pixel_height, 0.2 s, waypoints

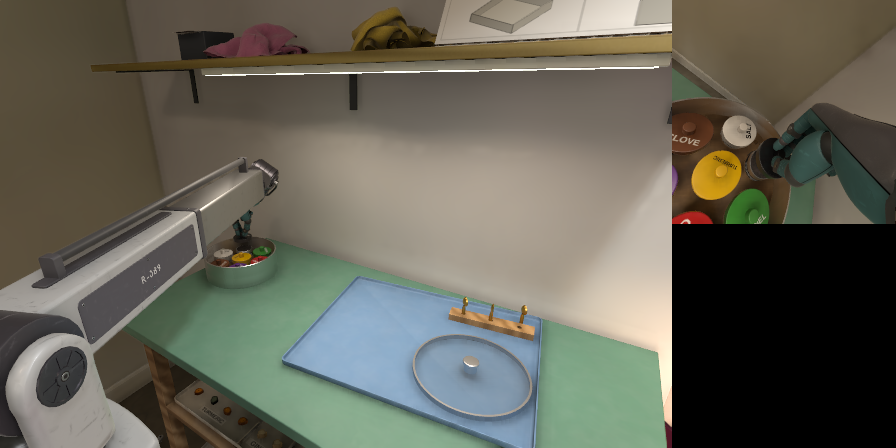R -314 482 1144, 0 100 0, -81 0 58, 6, tips 15 36 122, 23 57 122, 6 58 123, -8 29 66, -17 31 59. Base. Camera 586, -1 38 93, 100 3 0

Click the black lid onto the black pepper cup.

R242236085500500500494t500508497i499497499m500494497r500500498l501500500
